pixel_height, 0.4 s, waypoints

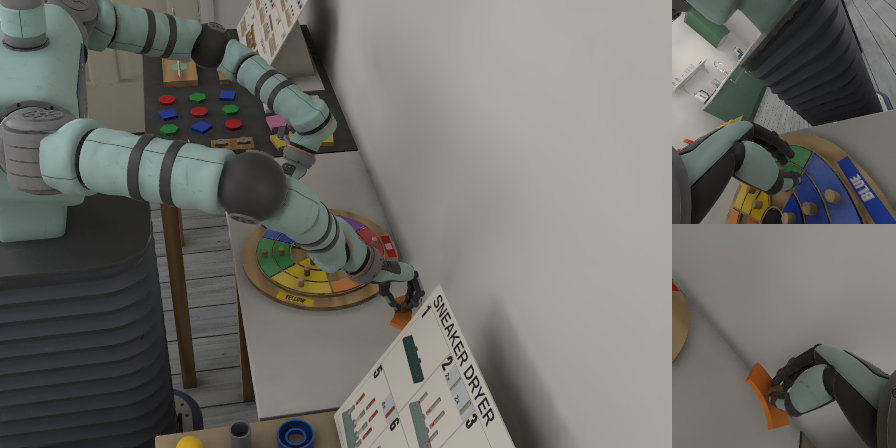R 143 975 1051, 21 98 -4, 95 -20 22, 5, tips 13 29 104, 20 48 105, 5 47 105. L -90 983 1310, 0 100 -2, 60 1 80, 18, tips 12 -25 105, 20 -55 106, 6 -55 105. Base. Camera 1051, 2 61 79, 100 -3 0

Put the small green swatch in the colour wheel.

R363264074500557500495t501505498i499498499m500497499 L269190067501522500501t500500500i500500500m500500500 B500500500
